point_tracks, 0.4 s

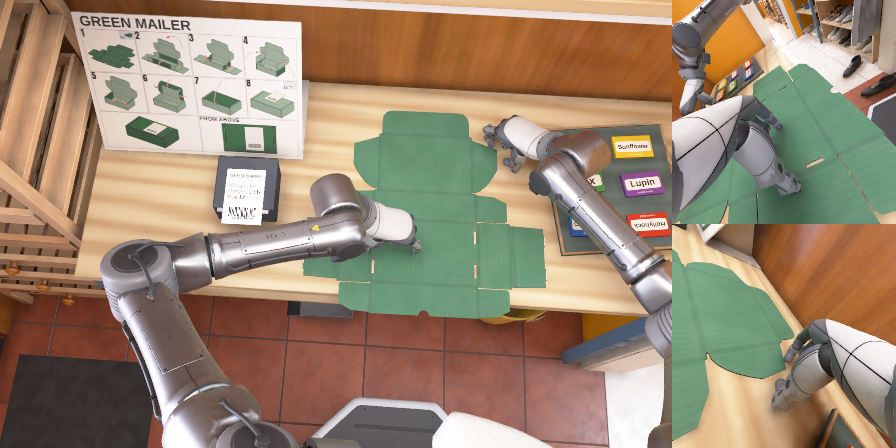R 342 -147 1364, -10 25 96, -60 -79 14, 17, tips 16 28 121, 17 75 124, 7 47 80, -11 44 71. L 108 51 1283, 1 37 93, -100 1 0, 58, tips 10 0 134, 15 -101 136, 7 -47 79, -11 -44 70. Base. Camera 1246, -1 -33 -94
0: (518.6, 131.5, 1.249)
1: (503.0, 160.2, 1.362)
2: (491.8, 146.5, 1.367)
3: (0.016, 0.028, 0.121)
4: (0.017, 0.075, 0.124)
5: (0.007, 0.047, 0.080)
6: (-0.011, 0.044, 0.071)
10: (394.4, 226.4, 1.172)
11: (370.1, 248.9, 1.283)
12: (409.2, 248.5, 1.283)
13: (0.010, 0.000, 0.134)
14: (0.015, -0.101, 0.136)
15: (0.007, -0.047, 0.079)
16: (-0.011, -0.044, 0.070)
base: (0.000, 0.000, 0.000)

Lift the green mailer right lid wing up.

0: (516.5, 130.9, 1.251)
1: (503.1, 162.0, 1.363)
2: (488.0, 143.5, 1.371)
3: (0.014, 0.016, 0.123)
4: (0.016, 0.082, 0.124)
5: (0.007, 0.047, 0.081)
6: (-0.011, 0.043, 0.072)
10: (393.7, 229.0, 1.185)
11: (367.9, 251.2, 1.295)
12: (408.1, 251.2, 1.296)
13: (0.010, 0.001, 0.134)
14: (0.016, -0.103, 0.136)
15: (0.007, -0.047, 0.078)
16: (-0.011, -0.043, 0.069)
